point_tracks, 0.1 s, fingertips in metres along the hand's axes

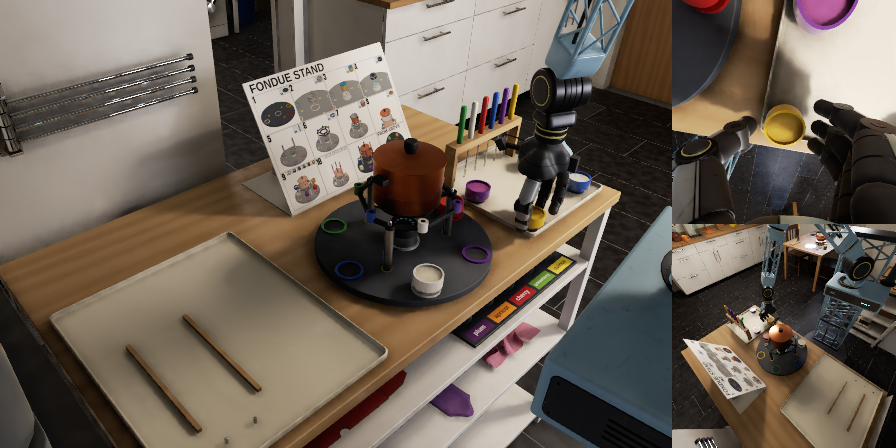R 417 -27 1238, 1 81 59, 60 -48 64, 74, tips 0 -49 176, 30 47 178, 0 48 178, -30 47 178. Camera 727, 0 -82 -57
0: (542.5, 161.3, 1.167)
1: (522.6, 221.0, 1.208)
2: (539.6, 200.5, 1.268)
3 thumb: (0.000, -0.049, 0.176)
4 index: (0.030, 0.047, 0.178)
5 middle: (0.000, 0.048, 0.178)
6 ring: (-0.030, 0.047, 0.178)

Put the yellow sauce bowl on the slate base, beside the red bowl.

0: (542.1, 162.3, 1.168)
1: (522.2, 221.9, 1.209)
2: (539.2, 201.3, 1.269)
4 index: (0.030, 0.048, 0.178)
5 middle: (0.000, 0.049, 0.178)
